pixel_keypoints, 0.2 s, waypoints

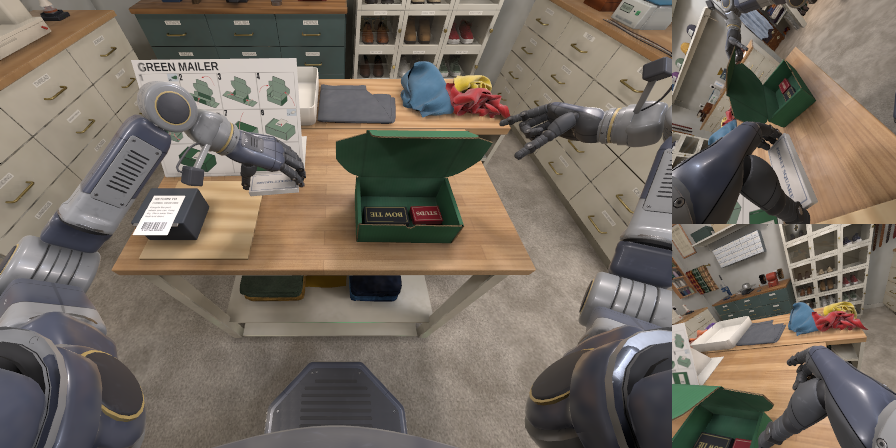R 384 -189 548, -78 29 55, 12 -79 60, 72, tips 15 -12 123, 15 106 124, 6 44 74, -10 41 66, -22 39 59. L -139 -91 565, -2 39 92, -99 9 -6, 96, tips 15 14 122, 21 -108 123, 4 -107 125, -13 -103 122, -28 -107 100. Base. Head 0 54. Camera 542, 0 -58 -81

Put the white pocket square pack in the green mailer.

R747324499681388500668352500t500501500i500500500m500500500r500500500l500500500 L449394483433450486482443487t500490503i500505502m500503500r500501500l500500500 B500500500 E499500
